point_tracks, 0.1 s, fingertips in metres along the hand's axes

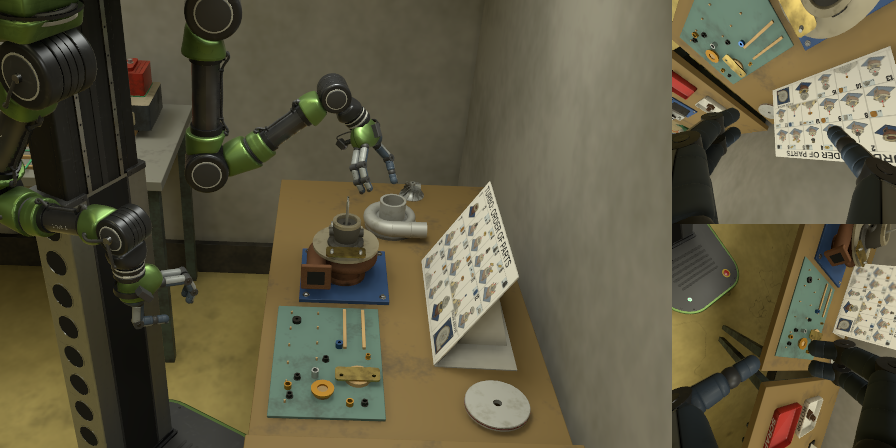R -315 171 1516, 52 50 70, 70 -71 -1, 46, tips 0 -32 130, 12 31 131, -12 31 131. L 102 -99 1790, 28 96 3, 63 -21 75, 96, tips 0 58 145, 12 -56 147, -12 -56 147. Base. Camera 1184, 4 -85 -53
0: (136.1, 281.8, 1.432)
1: (166.5, 320.2, 1.516)
2: (189.6, 296.6, 1.515)
3 thumb: (0.000, -0.032, 0.130)
4 index: (0.012, 0.031, 0.131)
5 middle: (-0.012, 0.031, 0.131)
10: (364.2, 132.2, 1.786)
11: (392.3, 177.1, 1.833)
12: (363.4, 185.3, 1.746)
13 thumb: (0.000, 0.058, 0.145)
14 index: (0.012, -0.056, 0.147)
15 middle: (-0.012, -0.056, 0.147)
base: (0.000, 0.000, 0.000)

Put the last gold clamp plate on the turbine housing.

0: (136.3, 281.9, 1.432)
1: (166.5, 320.3, 1.516)
2: (189.8, 296.6, 1.515)
4 index: (0.012, 0.032, 0.131)
10: (373.1, 145.8, 1.778)
11: (400.1, 193.5, 1.822)
12: (373.2, 195.8, 1.713)
13 thumb: (0.000, 0.064, 0.145)
14 index: (0.012, -0.063, 0.147)
15 middle: (-0.012, -0.063, 0.147)
